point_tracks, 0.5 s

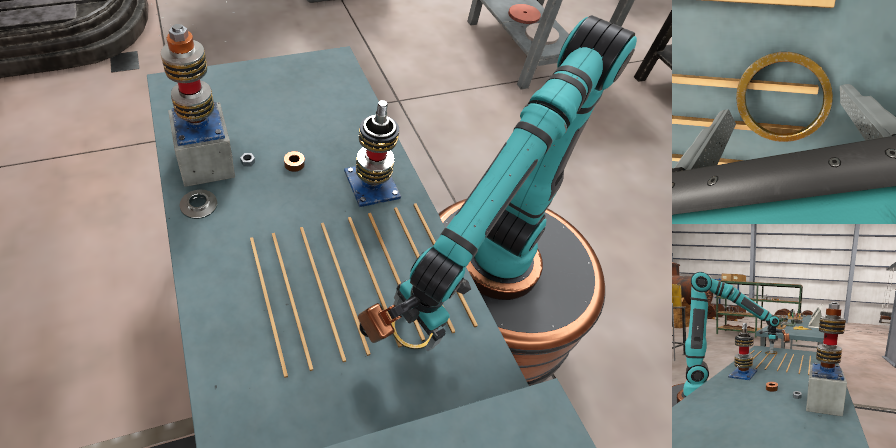R 175 223 1208, -8 57 82, 54 72 -45, 110. Camera 1111, 4 -62 -79
0: (424.5, 298.4, 1.109)
1: (396.1, 300.0, 1.237)
2: (431.1, 346.5, 1.179)

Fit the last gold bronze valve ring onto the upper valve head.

0: (423.9, 302.3, 1.120)
1: (395.5, 303.0, 1.247)
2: (429.9, 349.4, 1.190)
